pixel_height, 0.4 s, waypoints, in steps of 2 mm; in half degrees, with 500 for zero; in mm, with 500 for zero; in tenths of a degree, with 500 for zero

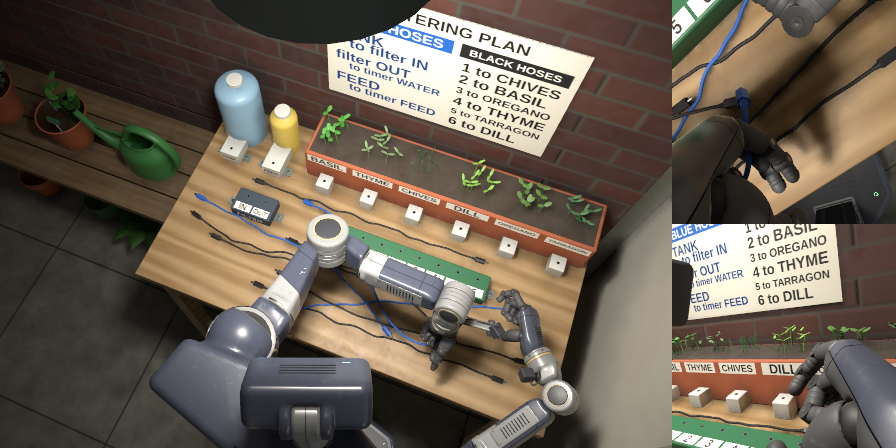R 334 1357 416, -67 52 53, 34 -43 84, 25, tips 16 19 106, 16 75 108, 7 43 74, -10 40 66, -21 39 60. L 207 1420 313, -27 70 -65, -26 -71 -65, 20, tips 15 -29 124, 24 -65 126, 7 -63 125, -10 -40 66, -21 -39 59. Base. Camera 2372, -1 91 42, 100 2 0

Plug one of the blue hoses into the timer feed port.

R490308507500500500501t500500500i500501499m500500500r500500500l500500500 L435359476500500500501t500500500i500501499m500499500r500500500l500500500 B500499500
